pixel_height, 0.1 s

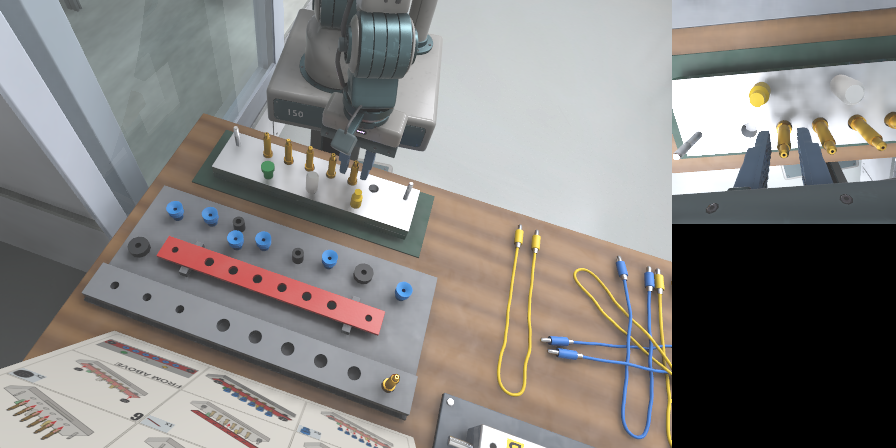R 78 526 431, 0 100 0, -95 0 31, 24. Camera 588, 8 85 52, 100 -9 0

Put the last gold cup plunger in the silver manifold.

R357161088500500500500
